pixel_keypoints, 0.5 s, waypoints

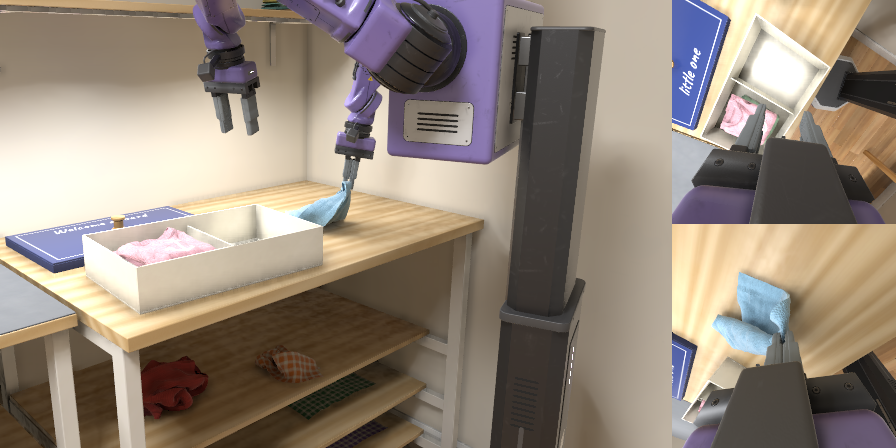R 30 -102 1632, -17 95 26, 98 16 6, 5. L -187 -190 1258, 10 88 47, 89 14 -44, 50. Base. Camera 455, 1 -96 -27

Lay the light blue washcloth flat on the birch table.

R538395500529465501537465500 L392262500 B500500500
